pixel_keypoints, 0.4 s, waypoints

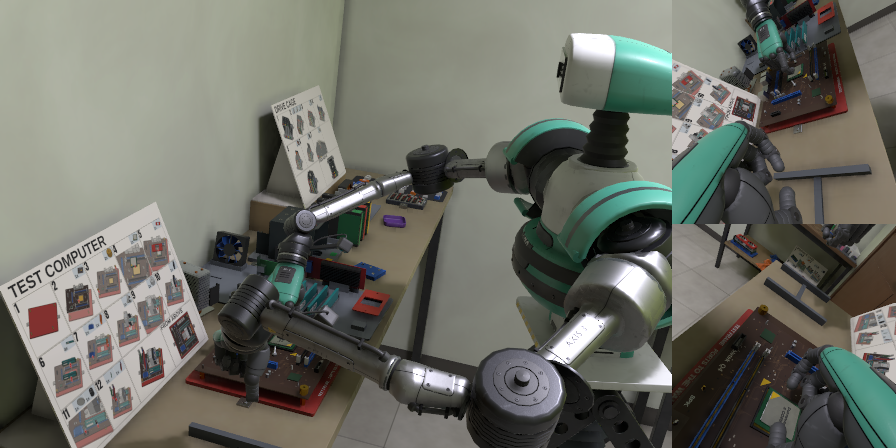R -93 218 1365, -2 95 30, -28 28 -92, 24, tips 17 20 106, 17 73 108, 7 44 66, -10 42 57, -22 41 53. L -125 245 1017, -9 93 36, 15 37 -92, 8, tips 18 -30 107, 18 -64 108, 7 -44 74, -10 -41 66, -22 -39 60. Base. Camera 1565, 10 -93 -35

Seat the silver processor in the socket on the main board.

R455575497456652496450665500t500501500i500499500m500500507r500499507l500498506 L418639500415754502414739498t501500499i500500500m500500500l500499500 B500500500
